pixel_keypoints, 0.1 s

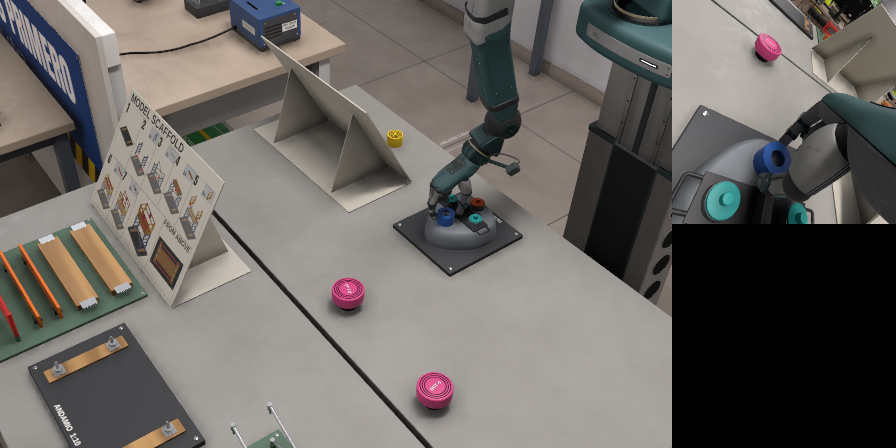R 243 -26 1836, 0 76 66, -95 19 -23, 27, tips 18 17 124, 15 74 125, 6 45 70. Base. Camera 1269, 0 -75 -66

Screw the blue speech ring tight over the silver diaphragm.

R614416500617479500600484500t481503500i516496500m500500499 B500500500
